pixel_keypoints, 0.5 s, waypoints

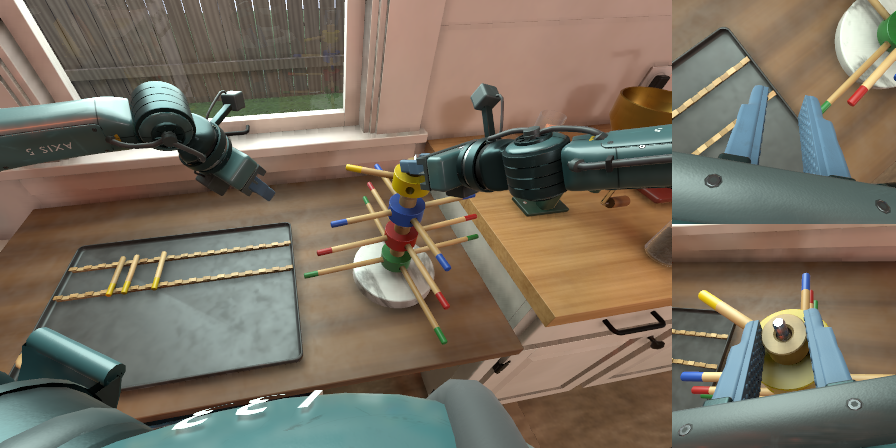R 137 -104 526, -41 -19 89, 88 -33 33, 30. L -133 -61 551, 34 31 89, 77 45 -45, 25. Base. Head 21 45. Camera 618, 0 -71 -71

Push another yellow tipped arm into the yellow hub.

R605418481566409515589408487 L326463611378496614359488594 B500500500 E499500
